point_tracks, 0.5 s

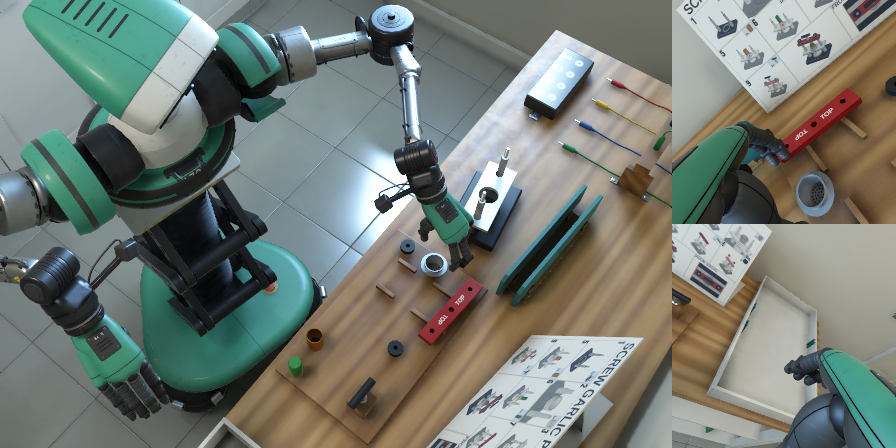R -301 227 1095, 2 50 86, 65 65 -39, 96, tips 15 -12 123, 21 106 124, 4 106 125, -13 107 122, -28 104 102. L 206 52 1417, 1 50 86, -69 -63 37, 68, tips 15 -5 124, 24 -88 125, 6 -89 126, -10 -40 66, -21 -39 60. Base. Camera 2223, -2 -50 -86
0: (116.0, 343.1, 0.991)
1: (117.8, 344.1, 1.117)
2: (159.0, 399.7, 1.072)
3: (0.015, -0.012, 0.123)
4: (0.021, 0.106, 0.124)
5: (0.004, 0.106, 0.125)
6: (-0.013, 0.107, 0.122)
7: (-0.028, 0.104, 0.102)
10: (447.0, 218.4, 1.313)
11: (423.0, 235.1, 1.433)
12: (456.0, 263.7, 1.401)
13: (0.015, -0.005, 0.124)
14: (0.024, -0.088, 0.125)
15: (0.006, -0.089, 0.126)
16: (-0.010, -0.040, 0.066)
17: (-0.021, -0.039, 0.060)
base: (0.000, 0.000, 0.000)

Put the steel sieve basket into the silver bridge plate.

0: (116.2, 343.0, 0.991)
1: (118.0, 344.1, 1.117)
2: (159.2, 399.6, 1.072)
10: (443.2, 229.3, 1.336)
11: (420.0, 244.6, 1.457)
12: (452.0, 273.3, 1.424)
14: (0.024, -0.089, 0.125)
